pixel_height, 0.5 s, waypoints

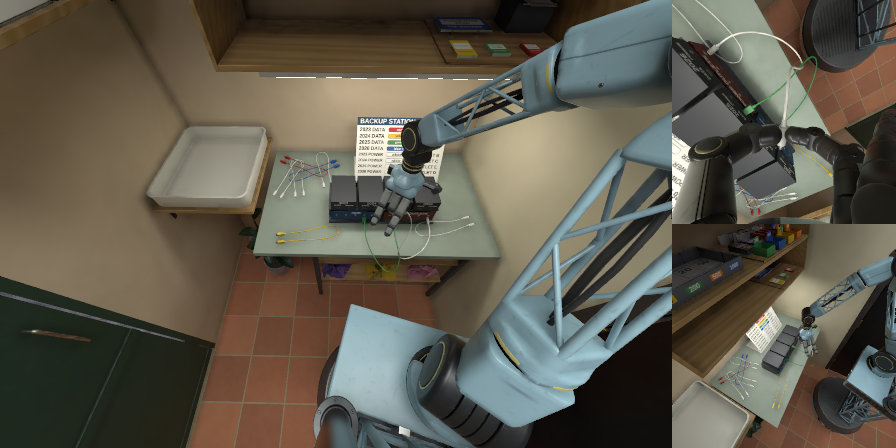R 212 649 503, -2 100 -3, -60 -3 -80, 2, tips 0 -15 158, 30 124 158, 0 11 160, -30 105 172. Base. Camera 896, 0 83 55, 100 0 0

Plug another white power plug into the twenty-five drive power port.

R403214181477553531498t500519488i500503497m500471478r500506496 B500500500
